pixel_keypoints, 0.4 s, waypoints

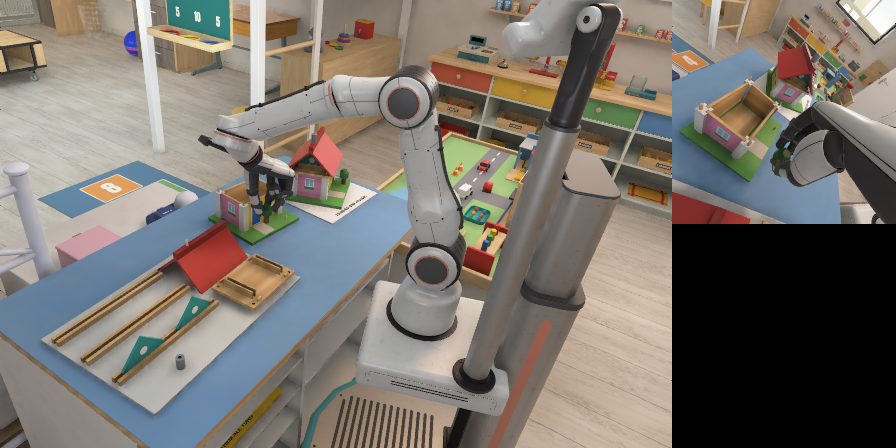R -199 -47 1355, -9 85 52, 55 -40 74, 22, tips 21 50 177, 31 94 179, 4 94 178, -14 57 94, -31 56 84. Base. Camera 819, 9 -84 -53

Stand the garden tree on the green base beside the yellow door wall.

R445405561440463563447459554t500512497i499495499m501494498r500500500l500500500 B500500500
